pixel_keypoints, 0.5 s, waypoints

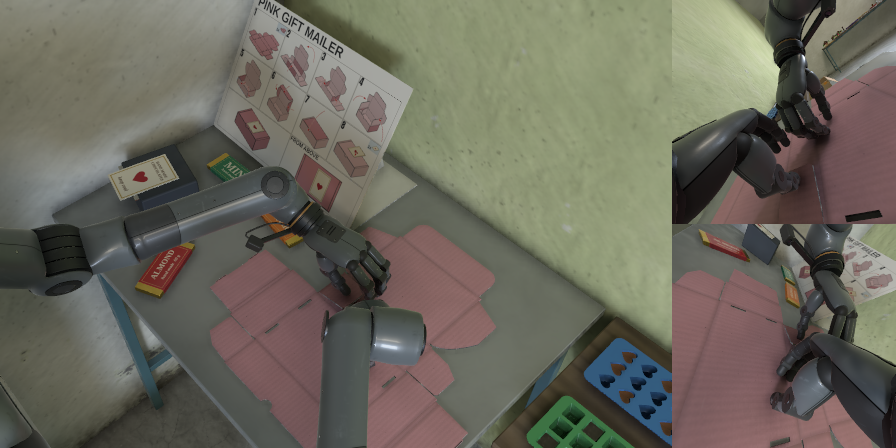R 43 204 1155, 2 67 75, -22 -73 65, 25, tips 16 25 123, 25 66 123, 6 68 124, -15 70 121. L 37 113 1205, 35 76 54, -77 -10 63, 40, tips 17 -19 123, 26 -76 125, 6 -76 124, -15 -76 121. Base. Camera 1024, 0 -66 -75

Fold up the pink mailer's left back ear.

R527638515530717513523686511t501503500i500503501m500501501r500500500 L499520505508596506539604504t500502500i500500500m500500500r500500500
